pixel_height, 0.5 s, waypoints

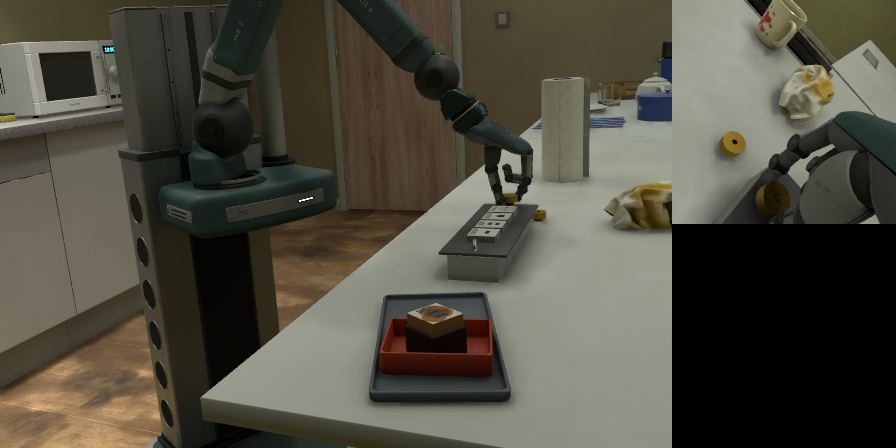R 279 259 1146, 0 100 0, 96 0 -27, 5, tips 3 34 125, 28 61 125, 6 45 69. Base. Camera 318, -2 24 97, 100 8 0

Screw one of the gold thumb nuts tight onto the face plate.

R508195059500500500495t515505498i489495498m500500499
